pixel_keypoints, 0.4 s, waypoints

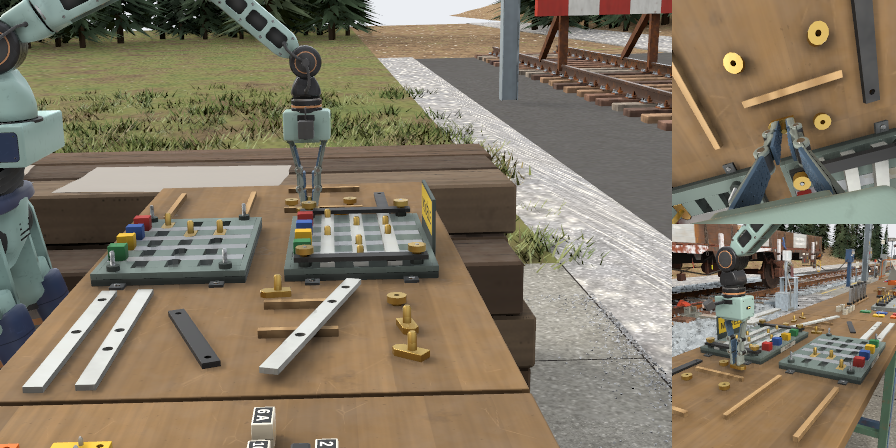R -56 -58 1916, 3 98 22, 100 -2 -4, 11. Base. Camera 439, -2 -97 -24

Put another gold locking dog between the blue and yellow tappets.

R470333493467419493477419493 B500500500
